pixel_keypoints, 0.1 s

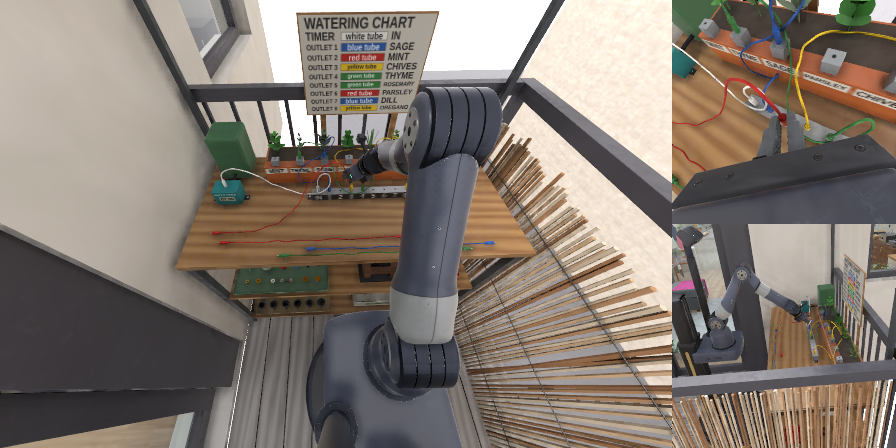R 40 -178 822, -45 5 89, 73 -55 40, 11. Base. Camera 697, 0 -58 -81

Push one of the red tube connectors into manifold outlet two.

R521427547504436546508432539 B500500500
